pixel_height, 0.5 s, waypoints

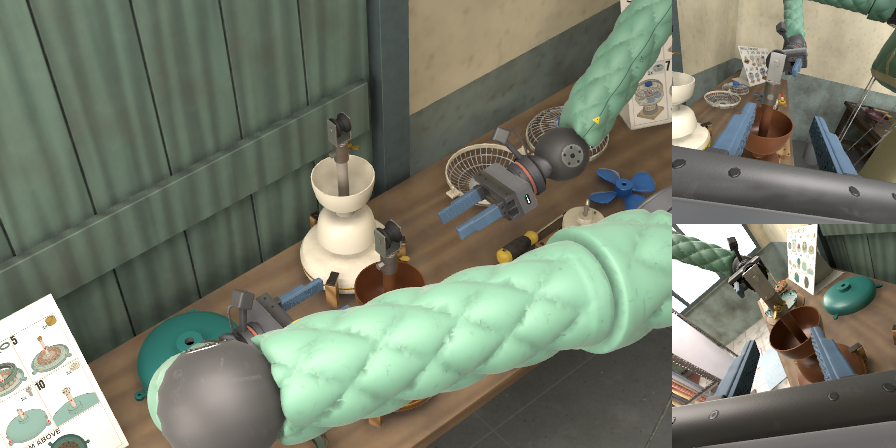R 126 1124 1123, -86 26 -45, -35 34 87, 57. L -76 1119 965, 80 1 60, 60 0 -80, 60. Camera 1440, -4 70 71, 100 6 0

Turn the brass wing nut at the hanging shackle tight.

R455221315501500500503 L329299320500500500500
